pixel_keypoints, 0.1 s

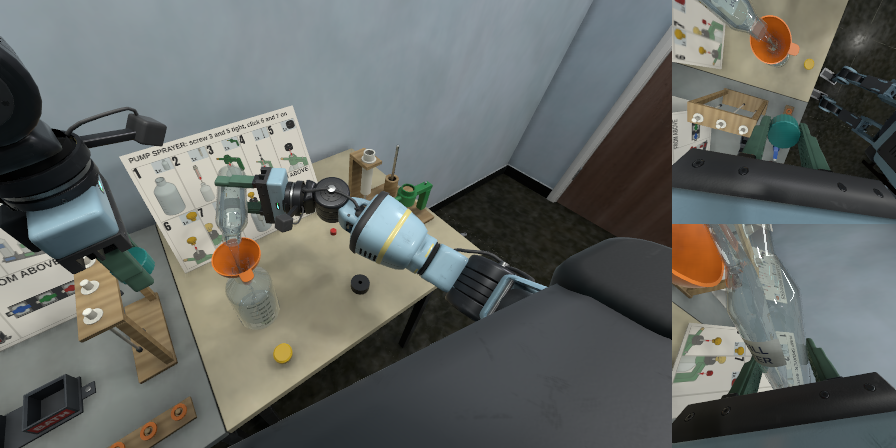R -215 -59 576, -100 -7 5, 1 -65 -76, 55. L -231 47 333, 1 66 75, 61 59 -53, 37. Base. Head -24 47. Camera 1386, 0 -68 -74

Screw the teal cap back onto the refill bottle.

R452459500396470493387434505 L223442499301569530297551471 E500500
